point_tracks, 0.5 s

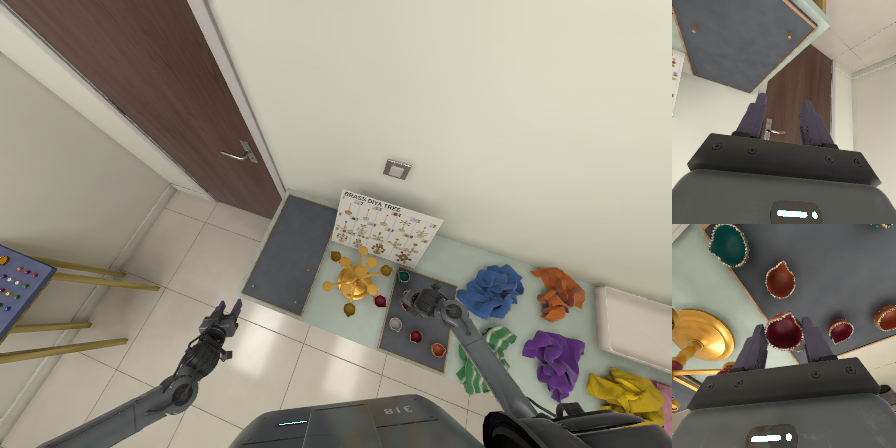R 292 322 900, 0 36 93, 78 58 -22, 49. L -370 285 789, -7 -35 93, -100 9 -3, 47. Base. Head -6 69. Camera 1079, 0 -36 -93
0: (418.1, 302.4, 0.788)
1: (400.4, 297.6, 0.907)
2: (415.1, 309.0, 0.892)
10: (215.0, 331.5, 0.677)
11: (220.1, 305.1, 0.788)
12: (239.5, 303.1, 0.790)
base: (0.000, 0.000, 0.000)
head: (-0.101, 1.200)

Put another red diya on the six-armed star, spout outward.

0: (412.9, 272.5, 0.757)
1: (395.4, 274.0, 0.873)
2: (410.1, 280.3, 0.865)
10: (215.0, 331.5, 0.677)
11: (220.1, 305.0, 0.788)
12: (239.5, 303.0, 0.790)
head: (-0.098, 1.200)
